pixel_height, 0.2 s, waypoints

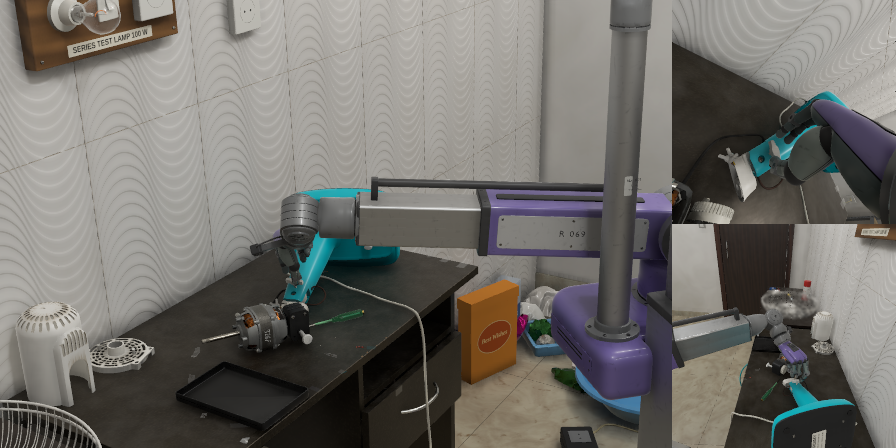R -123 812 1813, 9 97 24, -30 -21 93, 28, tips 15 26 122, 24 69 123, 6 70 123, -9 31 78, -18 32 70. Camera 898, -2 37 93, 100 5 0

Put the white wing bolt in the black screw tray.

R291272086506559514501t500500500i500500501m499499500r500500500l500500501
